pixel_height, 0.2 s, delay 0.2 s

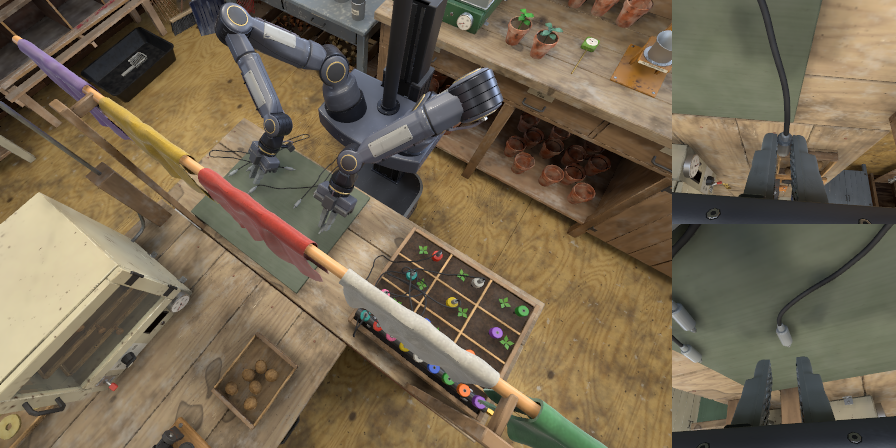R -335 945 566, -52 77 -37, 58 0 -81, 20. L -79 869 352, -38 77 -52, 80 0 -60, 11. Base. Camera 1018, -5 92 38, 100 5 0

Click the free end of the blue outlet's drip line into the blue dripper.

R252184043499481500500 L324224148500500500489 B500500500
